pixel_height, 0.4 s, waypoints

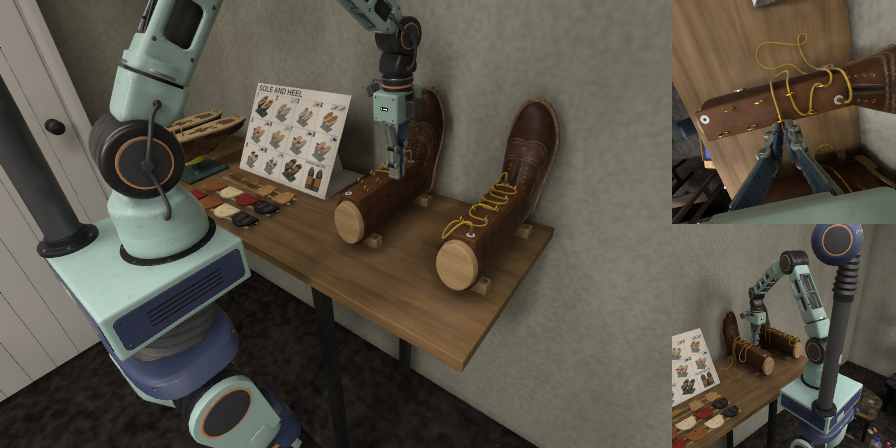R 111 374 799, 0 100 1, 66 -1 75, 6. Base. Camera 534, -4 54 84, 100 8 0

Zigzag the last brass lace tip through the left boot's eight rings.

R427156219502543499494 B500500500
